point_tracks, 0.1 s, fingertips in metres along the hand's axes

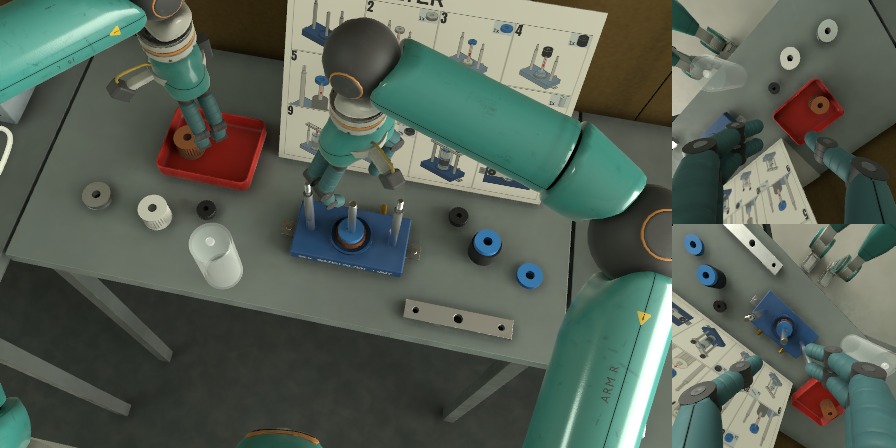R 23 -56 799, 0 40 91, -84 50 -22, 46, tips 0 -32 145, 12 31 146, -12 31 147. L -183 -138 834, -1 41 91, -54 -77 34, 45, tips 0 32 146, 12 -30 146, -12 -31 147. Base. Camera 905, 0 -41 -91
0: (356.9, 126.3, 0.689)
1: (375.4, 165.8, 0.806)
2: (331.5, 191.2, 0.791)
3 thumb: (0.000, -0.032, 0.145)
4 index: (0.012, 0.031, 0.146)
5 middle: (-0.012, 0.031, 0.147)
10: (174.3, 57.3, 0.725)
11: (183.5, 99.3, 0.845)
12: (206.7, 134.8, 0.823)
13 thumb: (0.000, 0.032, 0.146)
14 index: (0.012, -0.030, 0.146)
15 middle: (-0.012, -0.031, 0.147)
base: (0.000, 0.000, 0.000)

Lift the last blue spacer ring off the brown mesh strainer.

0: (357.6, 129.8, 0.695)
1: (375.8, 168.3, 0.812)
2: (332.3, 194.0, 0.798)
3 thumb: (0.000, -0.032, 0.146)
10: (174.3, 57.3, 0.725)
11: (183.4, 99.2, 0.846)
12: (206.7, 135.0, 0.823)
15 middle: (-0.012, -0.030, 0.147)
